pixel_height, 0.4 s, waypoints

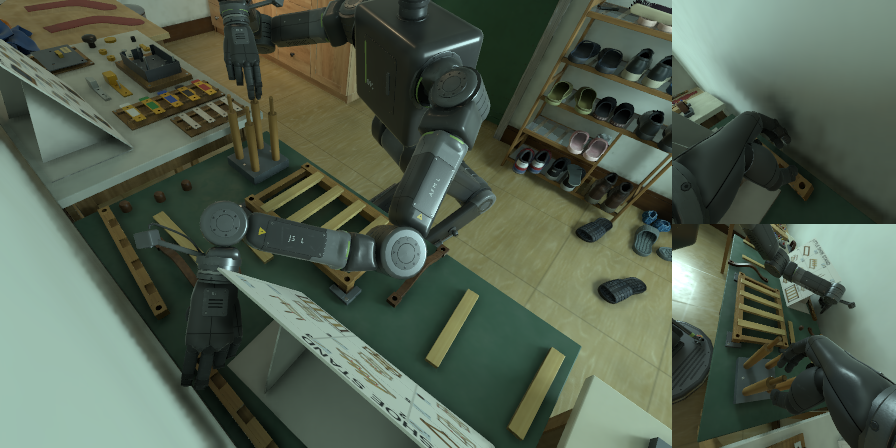R -178 433 811, 0 100 0, 28 0 -96, 34, tips 15 22 124, 24 71 125, 6 72 125, -10 40 66, -22 39 60. L -183 557 185, -27 91 -31, -28 24 93, 34, tips 15 -22 124, 24 -72 126, 7 -71 125, -10 -40 66, -22 -39 59. Base. Camera 635, 5 75 66, 100 -7 0

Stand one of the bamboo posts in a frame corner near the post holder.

R252088201500500500500t500500500i500499500m500501500r500500500l500500500 L195364068500500500501t500500500i500500499m500500500r500500500l500500500 B500500500
